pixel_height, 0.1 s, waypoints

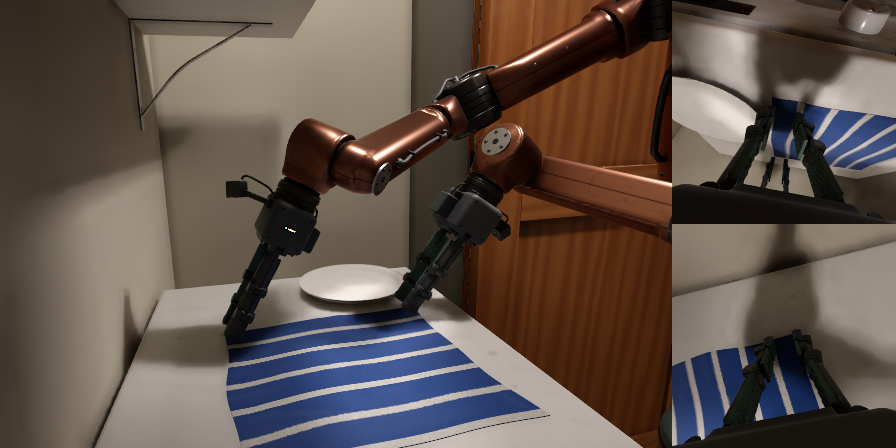R -147 257 578, -47 87 -14, -29 0 96, 30. L 115 257 655, -56 82 -7, 13 0 -99, 30. Camera 290, 0 21 98, 100 2 0

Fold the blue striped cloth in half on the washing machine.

R237324022501500499500 L410299022499499501500
